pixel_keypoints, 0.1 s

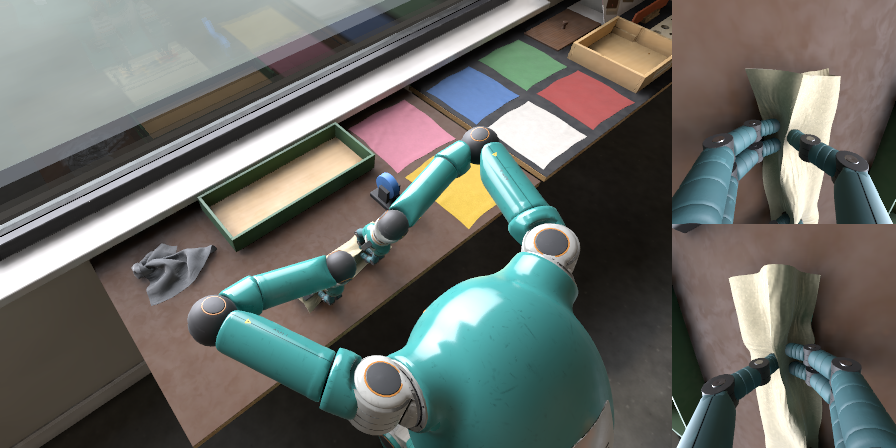R 80 72 1300, -24 29 93, 57 81 -11, 4, tips 0 -10 143, 12 9 144, -12 12 145. L -37 170 1233, -20 32 93, -58 -80 15, 6, tips 0 12 142, 12 -12 145, -12 -11 144. Base. Camera 1119, -2 -60 -80

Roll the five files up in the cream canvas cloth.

R540517499526531498529539499t500509496i500494498m500491497 L493577497483587497487595498t500493497i500508497m500505498 B500500500
